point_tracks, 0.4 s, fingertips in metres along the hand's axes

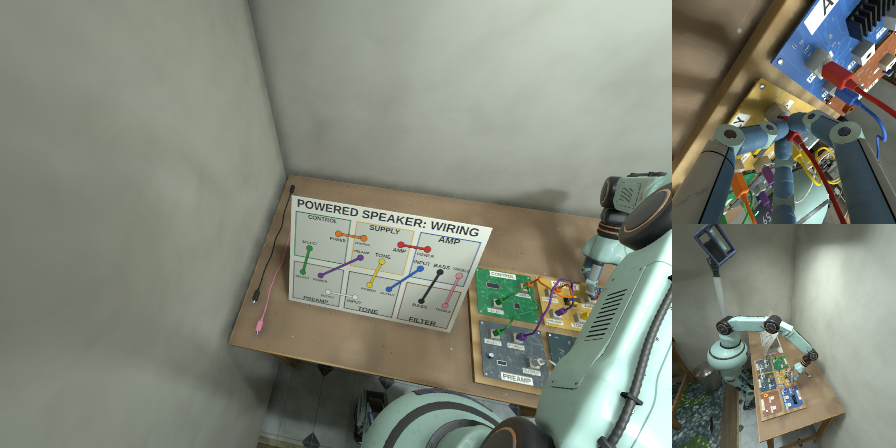R 654 170 717, 1 95 31, 1 31 -95, 4, tips 0 -4 144, 12 6 146, -12 6 145. Base. Camera 754, 0 -54 -84
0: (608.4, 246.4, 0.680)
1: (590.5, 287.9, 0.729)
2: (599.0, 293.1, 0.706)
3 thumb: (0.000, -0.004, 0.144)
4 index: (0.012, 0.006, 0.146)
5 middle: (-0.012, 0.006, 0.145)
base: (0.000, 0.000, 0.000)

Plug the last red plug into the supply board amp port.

0: (611.1, 240.8, 0.674)
1: (588.8, 280.7, 0.734)
2: (605.5, 290.6, 0.689)
3 thumb: (0.000, -0.019, 0.146)
4 index: (0.020, 0.012, 0.146)
5 middle: (-0.022, 0.012, 0.146)
